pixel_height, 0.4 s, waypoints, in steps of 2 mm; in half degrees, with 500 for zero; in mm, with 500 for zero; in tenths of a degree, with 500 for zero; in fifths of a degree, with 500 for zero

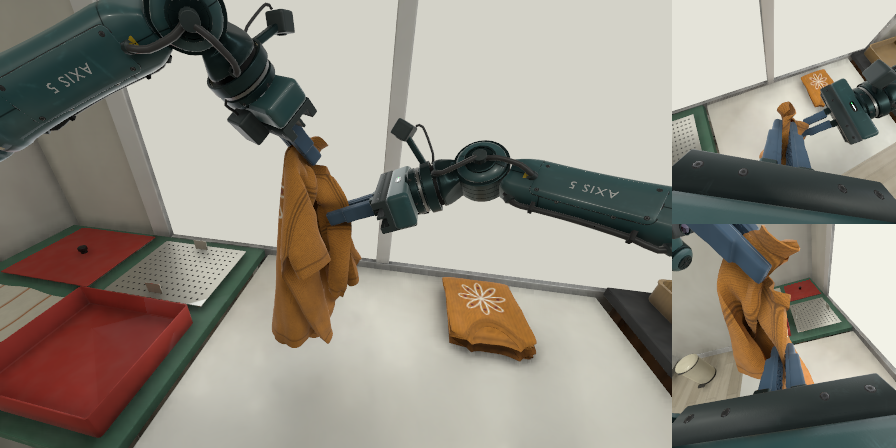R 2 216 404, -88 42 23, 25 -1 97, 6. L -40 123 415, 43 76 48, 69 6 -72, 7. Base. Head 12 30. Camera 1363, 0 50 87, 100 0 0

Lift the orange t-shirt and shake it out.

R356199588504506481499 L304143626500500500501 E497505
